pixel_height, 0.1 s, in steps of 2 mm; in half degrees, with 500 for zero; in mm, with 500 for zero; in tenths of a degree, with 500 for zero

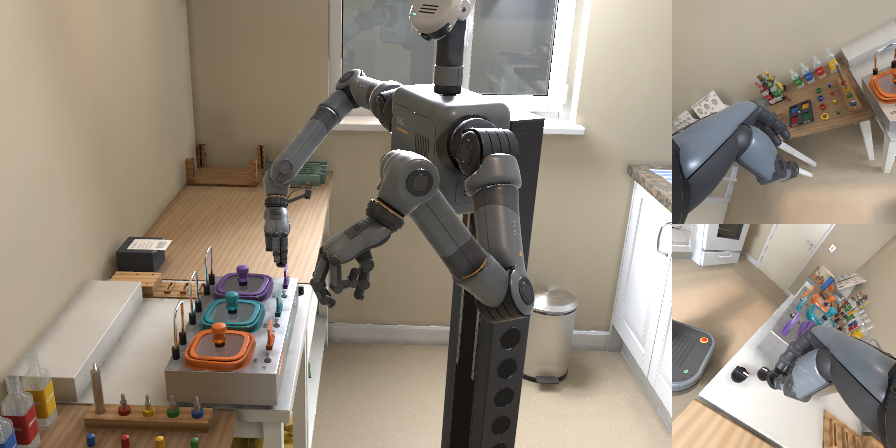R -145 799 1793, 0 100 -4, -1 -4 -100, 5, tips 16 36 123, 24 58 125, 6 57 124, -13 40 60. L 17 527 1038, 0 100 1, 94 0 34, 36, tips 17 -20 124, 26 -73 124, 6 -73 124, -13 -40 67. Base. Camera 1767, 0 36 93, 100 -1 0

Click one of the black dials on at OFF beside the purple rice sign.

R281249503499500500495t507539478i498477489m500480489r500501497 L343292620500500500501t500500500i500500500m500499500r500500500 B500500500
